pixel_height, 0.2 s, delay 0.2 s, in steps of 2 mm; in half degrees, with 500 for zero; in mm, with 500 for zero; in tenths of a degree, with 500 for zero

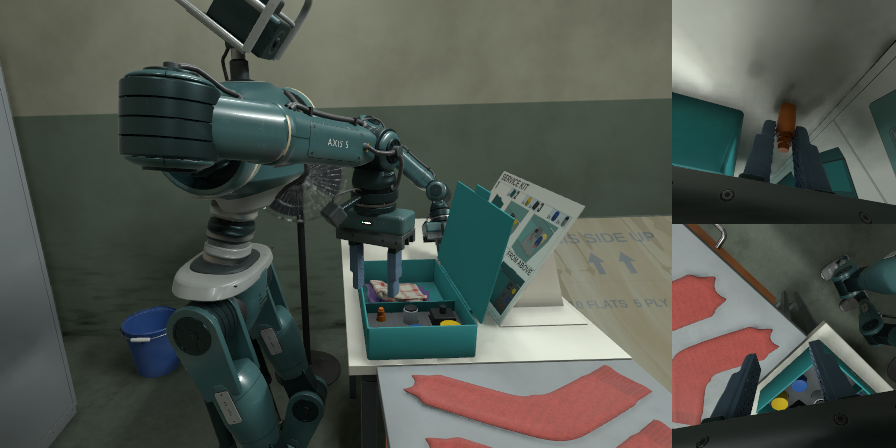R 54 284 630, 1 100 1, -84 0 55, 50. L 294 452 1105, 6 86 -50, 99 0 11, 18. Base. Camera 1309, -1 28 96, 100 3 0

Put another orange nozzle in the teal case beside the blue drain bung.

R374283512 L448262433500500500493 B500500500
